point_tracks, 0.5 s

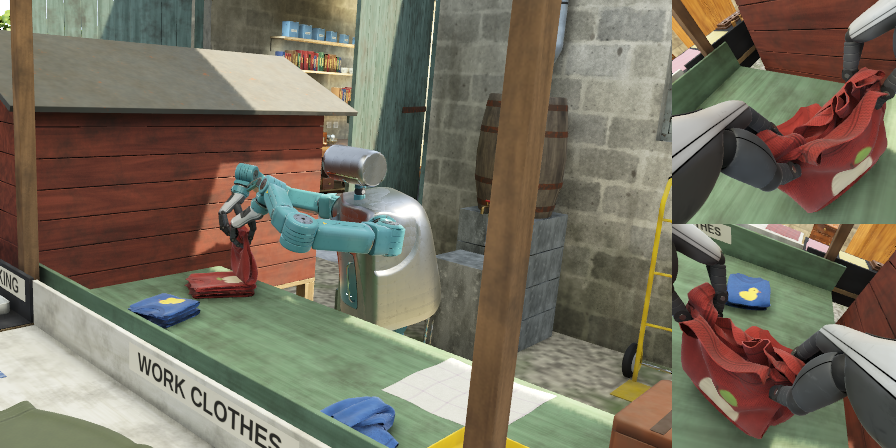R -346 30 2361, 26 96 0, -84 23 -49, 2, tips 15 40 123, 20 58 125, 4 56 124. L -297 59 2237, 3 83 55, 97 -15 17, 6, tips 16 -37 124, 21 -58 126, 4 -58 124. Base. Camera 718, 6 -98 -20
0: (225.9, 198.3, 2.362)
1: (237.9, 231.0, 2.367)
2: (232.1, 232.4, 2.356)
3: (0.015, 0.040, 0.123)
4: (0.020, 0.058, 0.125)
5: (0.004, 0.056, 0.124)
10: (240.3, 210.0, 2.171)
11: (248.4, 240.3, 2.239)
12: (240.4, 241.5, 2.235)
13: (0.016, -0.037, 0.124)
14: (0.021, -0.058, 0.126)
15: (0.004, -0.058, 0.124)
base: (0.000, 0.000, 0.000)

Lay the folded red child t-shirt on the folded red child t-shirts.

0: (213.5, 202.1, 2.348)
1: (228.5, 233.7, 2.356)
2: (223.2, 235.6, 2.347)
3: (0.018, 0.061, 0.113)
4: (0.020, 0.040, 0.118)
5: (0.004, 0.049, 0.121)
10: (226.7, 214.6, 2.157)
11: (237.7, 243.5, 2.229)
12: (231.7, 245.1, 2.226)
13: (0.016, -0.049, 0.120)
14: (0.020, -0.049, 0.122)
15: (0.004, -0.055, 0.123)
